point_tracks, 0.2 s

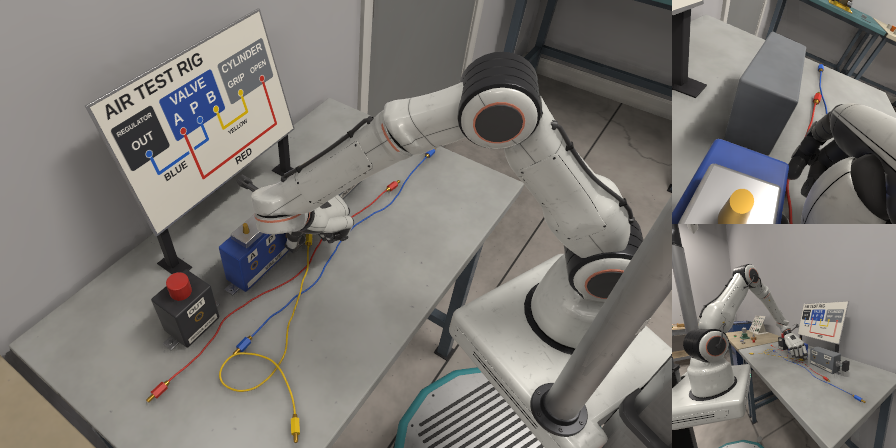R -55 26 1242, -14 54 83, 71 -53 46, 25, tips 23 35 155, 24 99 157, 9 62 105, -14 57 93, -31 56 85. Base. Camera 957, 0 -68 -74
0: (316.4, 204.2, 1.142)
1: (303.2, 239.8, 1.232)
2: (317.7, 229.1, 1.252)
3: (0.023, 0.035, 0.155)
4: (0.024, 0.099, 0.157)
5: (0.009, 0.062, 0.105)
6: (-0.014, 0.057, 0.093)
7: (-0.031, 0.056, 0.085)
base: (0.000, 0.000, 0.000)

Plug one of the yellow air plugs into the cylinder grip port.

0: (315.6, 208.4, 1.152)
1: (302.4, 243.3, 1.242)
2: (316.9, 232.6, 1.262)
3: (0.024, 0.034, 0.155)
5: (0.008, 0.062, 0.105)
6: (-0.014, 0.057, 0.094)
7: (-0.030, 0.056, 0.085)
